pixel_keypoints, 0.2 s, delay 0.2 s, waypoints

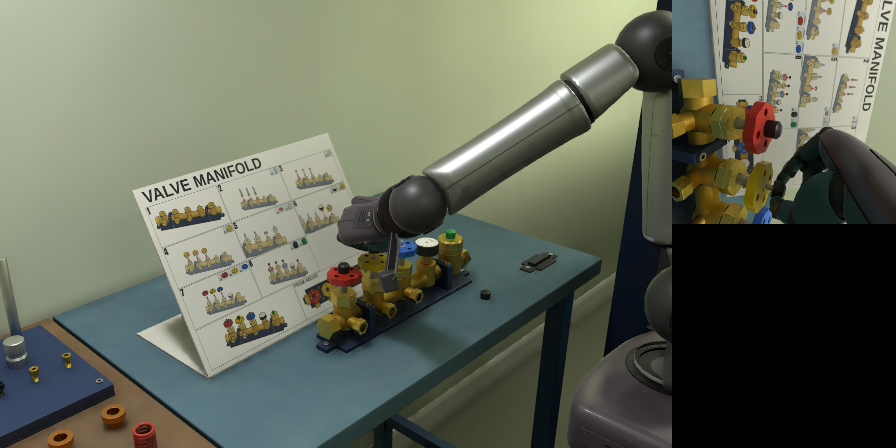R 61 38 1183, 30 31 90, -93 -14 35, 4, tips 13 34 124, 15 62 125, 7 45 63, -10 43 56, -22 42 50. Base. Camera 632, -1 -92 -38

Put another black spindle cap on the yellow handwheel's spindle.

R516498499542534500530532498t503509498i502490497m500500500r500500500l501500500 B500500500
